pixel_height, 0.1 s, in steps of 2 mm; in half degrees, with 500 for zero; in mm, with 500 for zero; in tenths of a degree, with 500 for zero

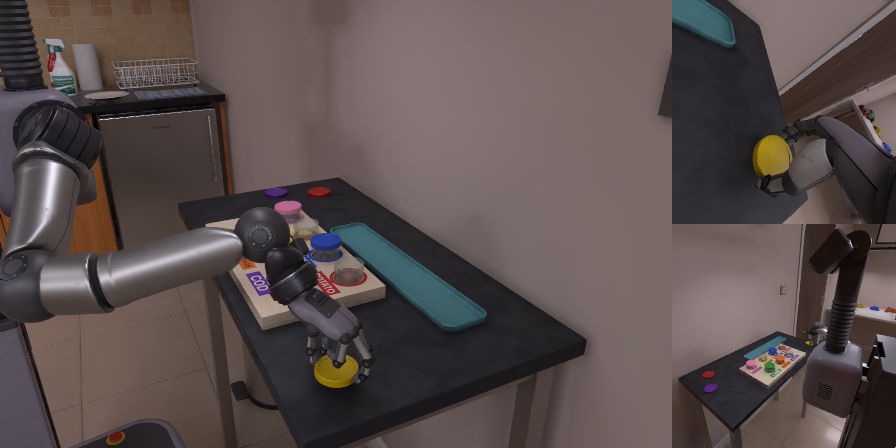R -5 445 561, 0 100 0, 89 0 -45, 53, tips 13 6 104, 20 71 105, 5 71 105, -9 36 47. Base. Camera 1336, -1 40 92, 100 2 0

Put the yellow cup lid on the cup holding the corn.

R332319468500499499486t500512499i499494500m500494499r500500500 B500500500
